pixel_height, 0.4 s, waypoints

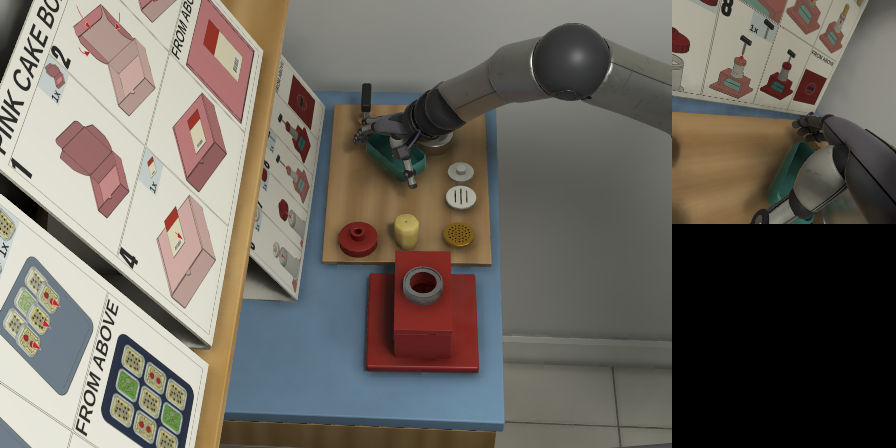R 20 1289 1225, -13 99 -11, -62 0 78, 81, tips 13 -25 94, 18 104 95, 3 104 97, -11 105 93. Base. Camera 1352, -3 76 65, 100 4 0

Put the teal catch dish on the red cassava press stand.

R387150068t500502501i500498501m500497501r500498501 B500501500
